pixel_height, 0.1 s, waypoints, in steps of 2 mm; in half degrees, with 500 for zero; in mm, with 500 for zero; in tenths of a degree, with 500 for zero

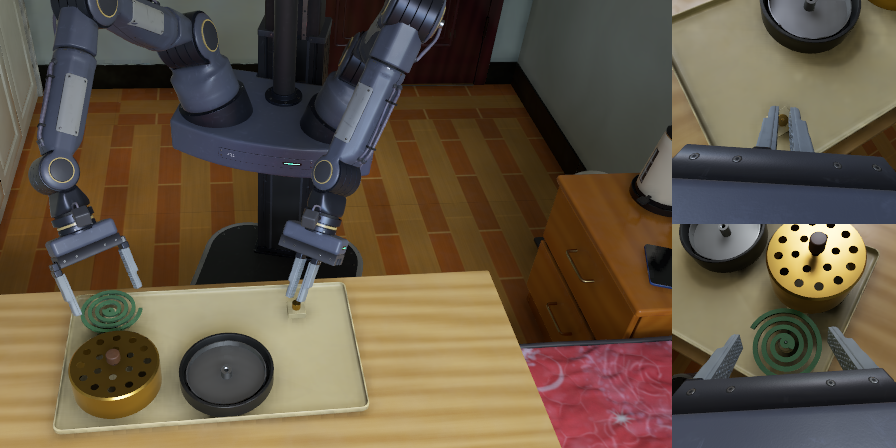R -329 964 900, 40 78 -48, -77 0 -63, 101. L -2 985 947, -26 80 -54, -90 0 43, 12. Base. Camera 1798, 5 65 76, 100 -7 0

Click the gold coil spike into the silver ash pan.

R105294418500500500500 L296295403499499500500
